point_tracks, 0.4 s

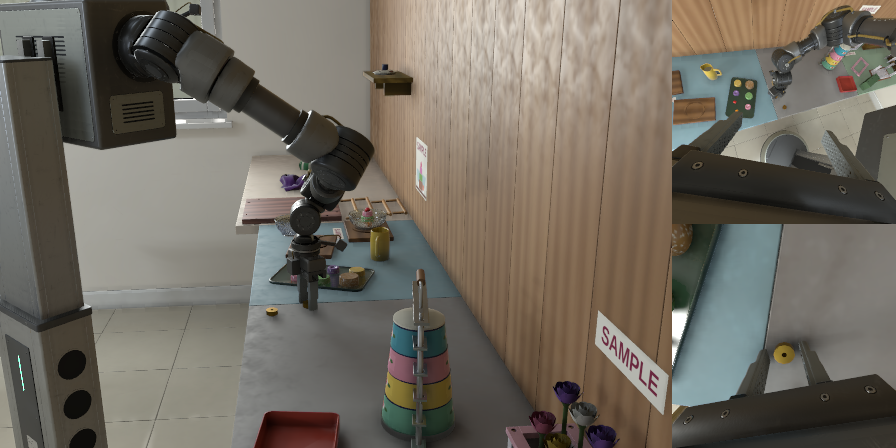R -66 183 1645, 2 96 28, 48 24 -85, 42. L -323 -344 1624, 54 83 -9, -43 18 -88, 110. Base. Camera 659, -2 -96 -28
0: (305.5, 252.4, 1.611)
1: (301.4, 296.0, 1.671)
2: (312.9, 304.7, 1.618)
10: (170.5, 34.9, 1.635)
11: (179.7, 76.2, 1.567)
12: (213.4, 76.4, 1.682)
base: (0.000, 0.000, 0.000)

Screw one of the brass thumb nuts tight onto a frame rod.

0: (305.7, 253.2, 1.611)
1: (305.3, 299.4, 1.654)
2: (309.4, 302.5, 1.636)
10: (170.5, 34.9, 1.635)
11: (179.7, 76.3, 1.567)
12: (213.5, 76.4, 1.681)
